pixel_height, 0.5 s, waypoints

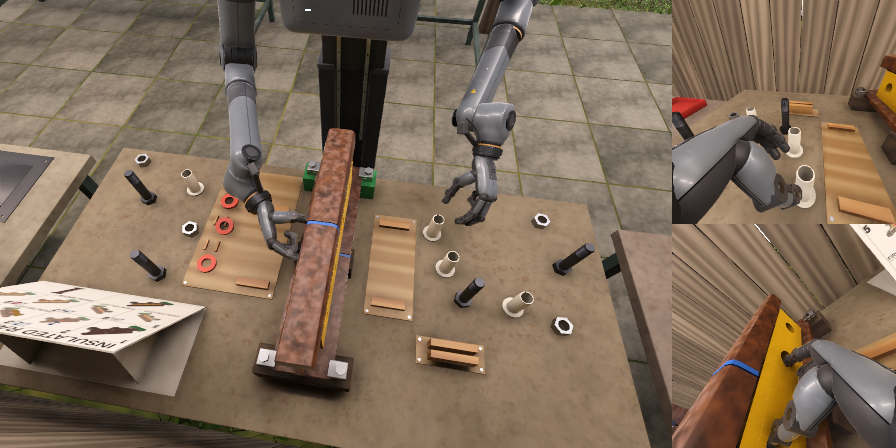R -63 678 363, 96 18 -20, -23 21 -95, 53, tips 9 0 123, 28 95 126, 6 44 67, -14 57 114. L 289 695 457, -51 83 -22, -37 1 93, 48, tips 17 -15 123, 26 -79 125, 6 -79 125, -13 -40 67. Base. Camera 795, 0 86 51, 100 0 0

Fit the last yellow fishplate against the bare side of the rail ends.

R308238118500500500502t500499500i500502500m500500500r500499500 L454208100500500500499t500499500i500500500m500500500r500500500 B500500500
